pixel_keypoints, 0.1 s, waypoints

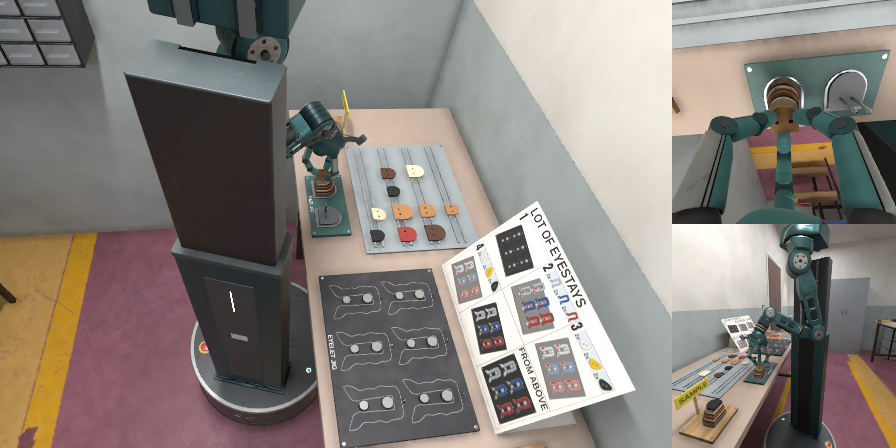R -35 -149 1231, -9 60 80, -46 68 -57, 24, tips 0 -19 152, 18 11 153, -18 11 153. Base. Camera 979, 10 -60 -80

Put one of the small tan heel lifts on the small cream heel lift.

R490375506488418502484427509t500508496i488493494m512493494 B500500500
